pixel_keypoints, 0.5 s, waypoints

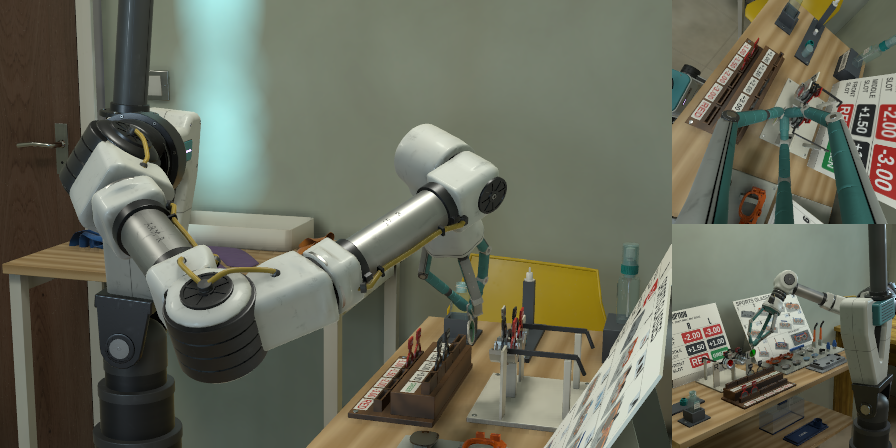R 192 115 1507, 25 66 71, 95 -1 -32, 0, tips 0 -7 199, 4 4 199, -5 4 198. Camera 1348, 0 -98 -18

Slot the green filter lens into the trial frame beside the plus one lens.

R640530512648611510665609509t500513495i490489495m508490495
